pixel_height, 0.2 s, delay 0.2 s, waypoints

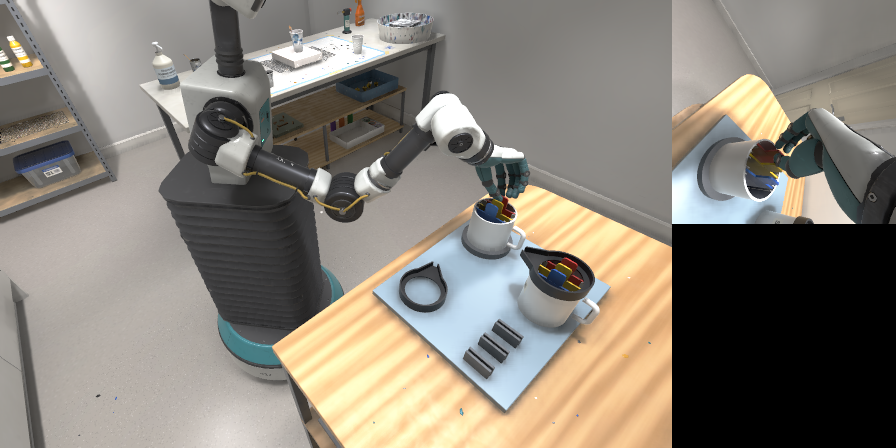R 332 502 616, 34 90 -27, 75 -8 65, 7, tips 15 35 124, 21 56 126, 4 58 125, -13 51 122, -28 53 109. Base. Camera 647, -4 68 73, 100 6 0

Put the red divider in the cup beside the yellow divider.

R501191151500500500502t500497500i500500500m500500500r500500500l500500500 B500500500
